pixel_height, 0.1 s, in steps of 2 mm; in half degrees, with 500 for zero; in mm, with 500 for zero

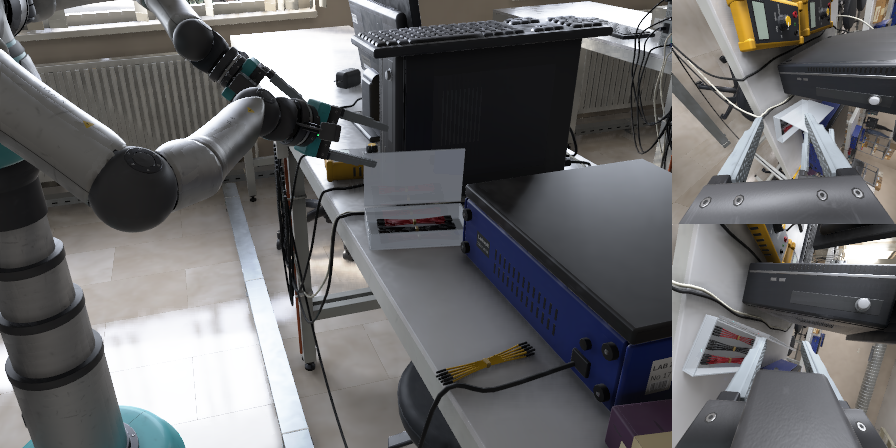R 49 346 957, 76 42 50, 34 -91 24, 50. L -82 341 1059, 74 67 -9, 67 -74 2, 60. Camera 1327, -2 46 89, 100 4 0

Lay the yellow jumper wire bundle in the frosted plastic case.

R362140496501499503500 L297124493
